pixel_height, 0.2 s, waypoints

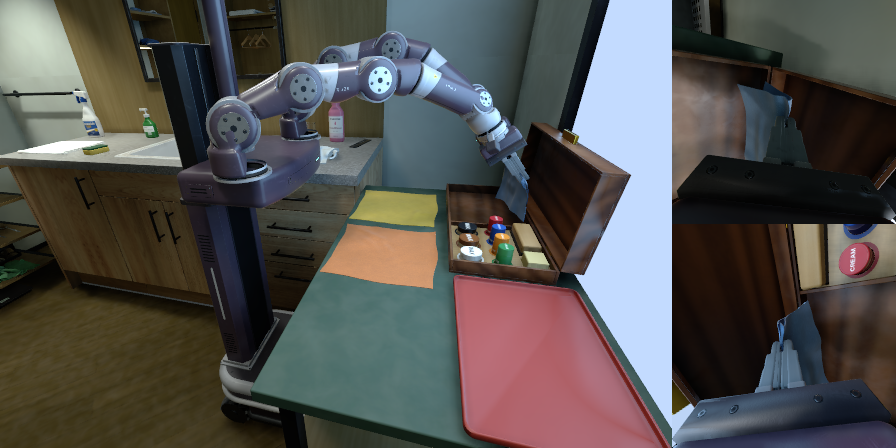R 470 282 794, 60 78 -17, -75 62 22, 3. L 522 286 959, 58 79 -18, 76 -61 -22, 2. Base. Camera 431, -2 45 89, 100 4 0

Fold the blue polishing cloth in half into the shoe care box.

R521173154500500500502 L509157150500500500498 B500500500
